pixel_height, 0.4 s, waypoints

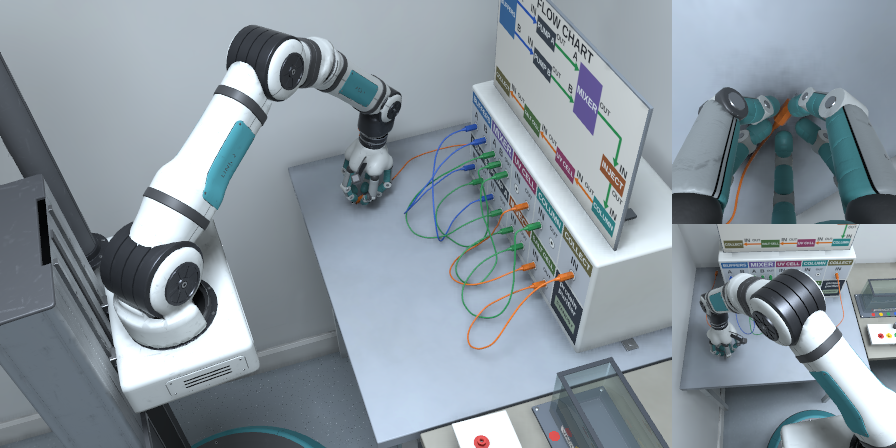R -61 1149 1195, -23 97 -4, -29 -3 96, 23, tips 0 -20 147, 19 -6 146, 11 16 147, -12 16 146, -19 -6 146. Camera 1170, -7 72 69, 99 10 0

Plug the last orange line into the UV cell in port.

R358195017499500503497t500503500i499501500m499498500r501498500l503501500
